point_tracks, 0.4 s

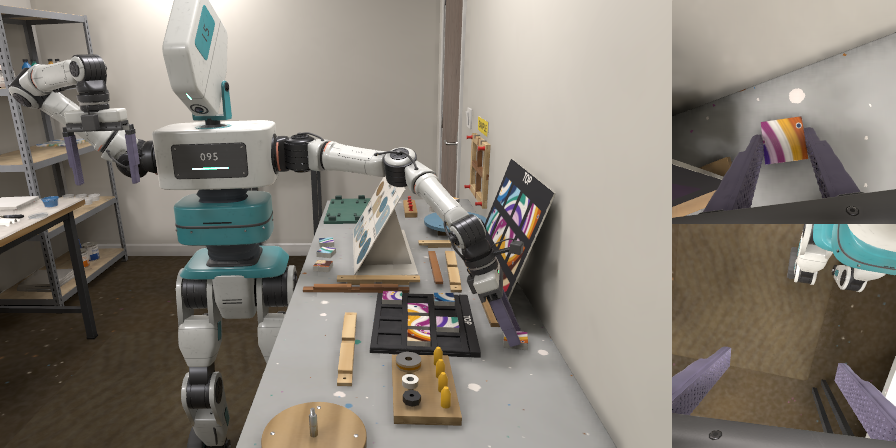R -558 -110 1267, 4 95 31, 100 -3 -3, 128. L 400 246 1170, 43 89 15, -31 30 -90, 50. Base. Camera 633, -4 -95 -31
0: (97.8, 128.4, 1.230)
1: (76.6, 178.8, 1.269)
2: (136.3, 177.0, 1.265)
10: (491.8, 285.9, 1.153)
11: (512.5, 340.1, 1.139)
12: (512.4, 324.8, 1.202)
base: (0.000, 0.000, 0.000)

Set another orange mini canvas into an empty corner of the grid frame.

0: (97.8, 128.4, 1.230)
1: (76.6, 178.8, 1.269)
2: (136.4, 176.9, 1.265)
10: (489.5, 269.4, 1.140)
11: (510.3, 323.5, 1.129)
12: (510.3, 310.0, 1.188)
